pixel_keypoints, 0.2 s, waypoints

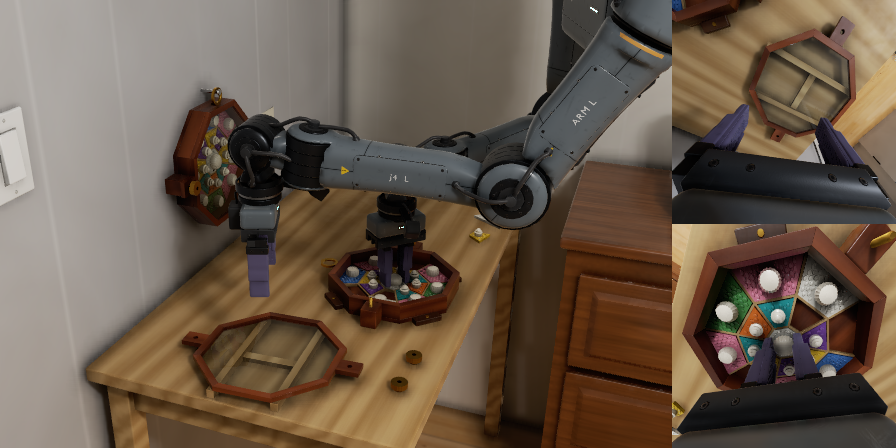R 106 94 1456, 0 91 41, -92 17 -36, 26. L -112 74 1235, 0 91 42, -2 42 -91, 94. Base. Camera 719, 0 -91 -42

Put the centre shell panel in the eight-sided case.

R559485500571571501543580499 L424463500 B500500500
